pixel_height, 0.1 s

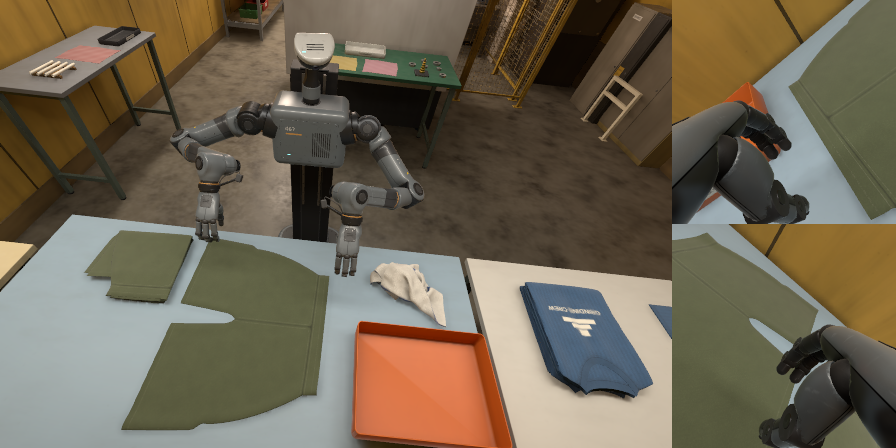R -337 801 673, 1 100 -1, -6 -1 -100, 53, tips 17 13 123, 27 82 125, 6 83 125, -16 83 121. L 80 793 561, 0 100 0, 5 0 100, 53, tips 17 -13 123, 27 -82 125, 6 -83 125, -16 -83 121. Base. Camera 959, 6 74 67, 100 -8 0

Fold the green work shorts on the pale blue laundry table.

R214231128500501501502t500498500i500500500m500499500r500500500 L332266135499501501502t500502500i500500500m500501500r500500500 B500500500
